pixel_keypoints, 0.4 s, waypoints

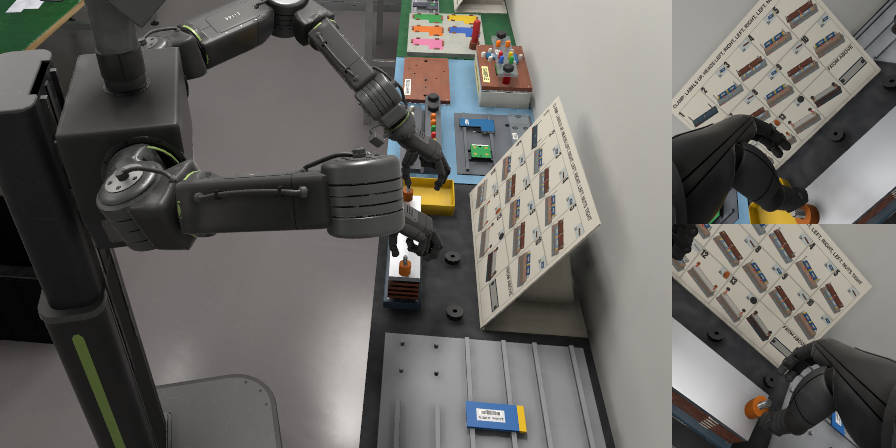R 137 51 1158, 2 78 63, 99 5 -10, 45, tips 12 11 105, 20 68 105, 5 68 106, -8 34 55, -18 33 49. L 176 -85 1303, 2 78 63, -98 -10 15, 45, tips 13 -11 104, 20 -69 106, 5 -68 105, -8 -34 55, -18 -33 50. Base. Camera 899, -1 -78 -63

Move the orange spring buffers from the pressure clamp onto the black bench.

R571483522549558521586561521t500500500i500500500r500500500l501500502 L574377542555448538586451541t500500500i500500500r500500500l500500499 B500500500
